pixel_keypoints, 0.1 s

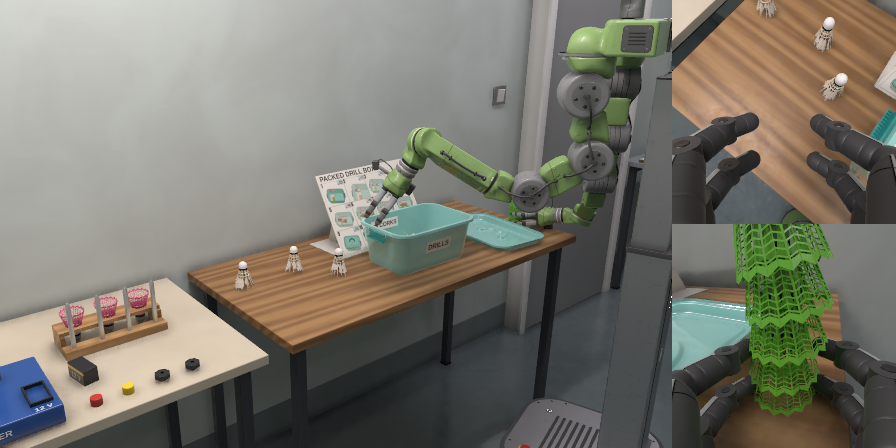R 723 -31 2447, -80 0 60, 58 -27 77, 46, tips 18 -31 146, 18 31 146, -18 32 147, -18 -32 147. L 114 -29 1758, -50 76 41, 27 -31 91, 42, tips 19 29 146, 18 -29 147, -18 -29 146, -18 29 147. Base. Camera 791, -1 -95 -32

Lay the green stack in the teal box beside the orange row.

R709486500677489502681485498t500504499i500494499m500492498r500508498 L561435500541478502536490498t500500500i500500500m500500499r500500499 B500500500
